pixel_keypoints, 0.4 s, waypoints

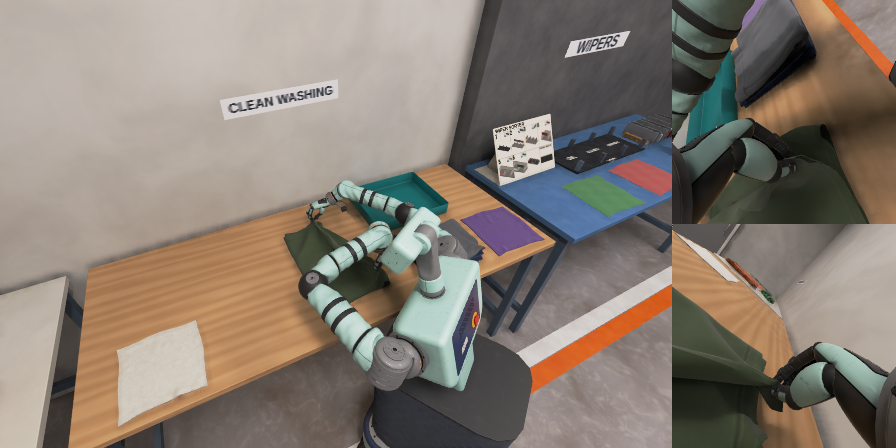R -105 -23 1545, -33 78 54, -93 -16 -33, 0, tips 13 35 103, 18 47 105, 4 45 104. L 153 163 1287, -32 82 47, -55 25 -80, 0, tips 13 -36 104, 19 -46 106, 3 -46 105. Base. Camera 1064, -2 -76 -65

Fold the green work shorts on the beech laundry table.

R485459504479493502475491503t504527485i498481491m500493496 L552526506539565505541562505t502488495i498510496m500504498 B500500500
